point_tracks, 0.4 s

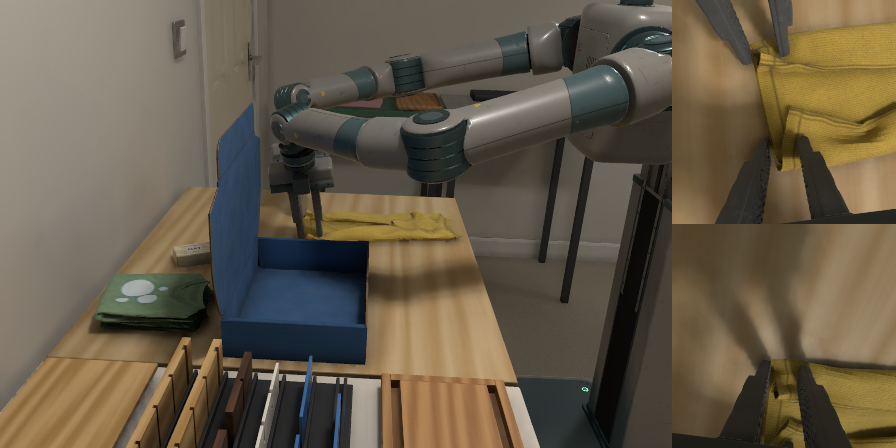R -63 -28 1509, 13 98 15, 99 -13 2, 29. L -56 14 1405, 10 81 58, 99 -10 -3, 30. Base. Camera 557, 3 -93 -37
0: (300.8, 159.6, 1.491)
1: (297.3, 212.3, 1.509)
2: (318.1, 209.5, 1.510)
10: (301.7, 182.9, 1.335)
11: (320.4, 228.4, 1.404)
12: (297.6, 230.8, 1.406)
base: (0.000, 0.000, 0.000)

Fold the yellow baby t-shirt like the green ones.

0: (300.6, 160.9, 1.492)
1: (298.2, 213.5, 1.510)
2: (317.7, 210.8, 1.510)
10: (301.5, 184.3, 1.337)
11: (320.0, 229.7, 1.406)
12: (298.7, 232.0, 1.408)
